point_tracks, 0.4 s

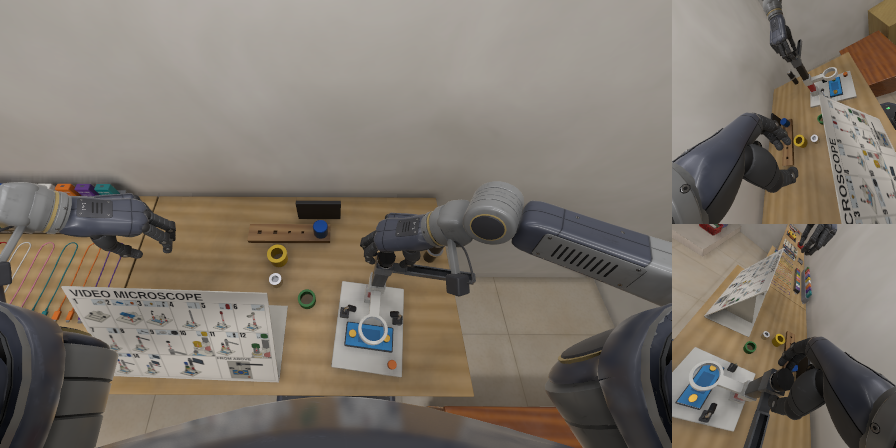R 105 72 599, 1 48 88, -97 -22 14, 47, tips 15 16 124, 24 78 125, 6 78 125, -10 41 66, -22 39 59. L -330 43 531, 0 49 87, -93 32 -18, 34, tips 15 -22 124, 24 -71 126, 6 -71 125, -10 -40 66, -21 -39 60. Base. Head 0 60. Camera 855, 0 -49 -87
0: (397.6, 231.3, 0.494)
1: (404.0, 262.7, 0.595)
2: (371.0, 254.7, 0.604)
3: (0.015, 0.016, 0.124)
4: (0.024, 0.078, 0.125)
5: (0.006, 0.078, 0.125)
6: (-0.010, 0.041, 0.066)
7: (-0.022, 0.039, 0.059)
10: (104.1, 211.9, 0.427)
11: (133.8, 252.3, 0.526)
12: (165.4, 242.3, 0.536)
13: (0.015, -0.022, 0.124)
14: (0.024, -0.071, 0.126)
15: (0.006, -0.071, 0.125)
16: (-0.010, -0.040, 0.066)
17: (-0.021, -0.039, 0.060)
base: (0.000, 0.000, 0.000)
head: (0.001, 1.052)

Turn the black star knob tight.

0: (397.8, 230.6, 0.494)
1: (400.1, 249.8, 0.607)
2: (373.3, 266.3, 0.590)
7: (-0.022, 0.039, 0.060)
10: (103.9, 212.0, 0.427)
11: (133.9, 252.3, 0.526)
12: (165.1, 242.4, 0.536)
13: (0.014, -0.022, 0.125)
15: (0.006, -0.072, 0.125)
head: (0.002, 1.051)
